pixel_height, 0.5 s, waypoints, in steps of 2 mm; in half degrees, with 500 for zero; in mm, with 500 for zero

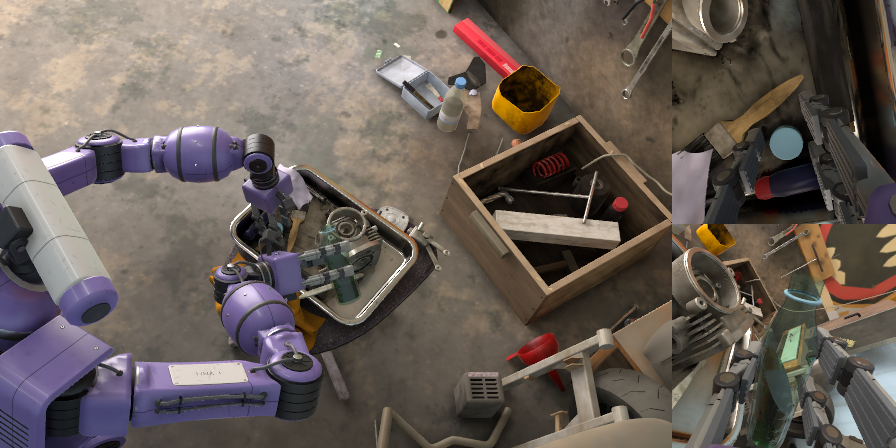R 135 1515 832, 88 22 41, 42 -77 -49, 46. L 8 1668 999, 21 97 -16, -61 0 -79, 44. Camera 2062, 8 85 52, 100 -9 0

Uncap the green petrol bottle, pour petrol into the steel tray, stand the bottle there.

R334261263483494484494 L274212227
